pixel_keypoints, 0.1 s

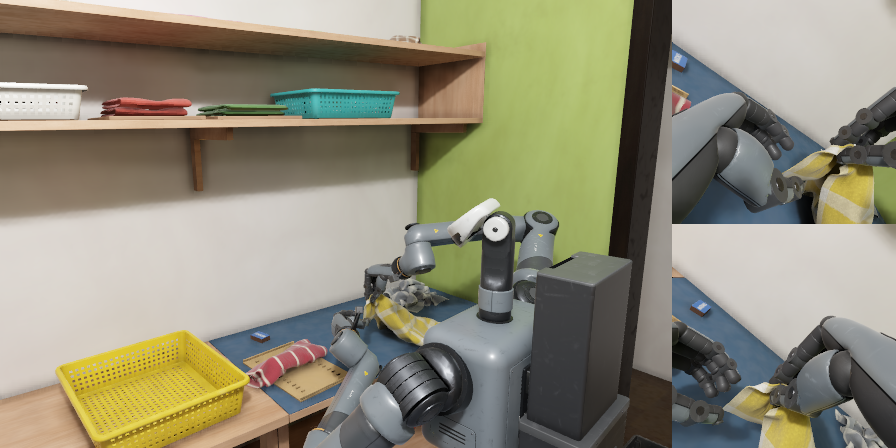R 103 215 1424, -22 87 44, -65 -47 60, 0, tips 16 38 124, 24 51 125, 6 52 126, -13 47 121. L 70 276 1401, 63 1 78, 77 12 -62, 30, tips 17 -24 123, 26 -70 124, 6 -70 125, -15 -70 121. Base. Camera 663, -2 -98 -20

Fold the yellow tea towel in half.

R544556500t503521492i499488495m500493496r499500500 L501648511532641512520636508t500500500i500500500m500501500r499500500 B500500500
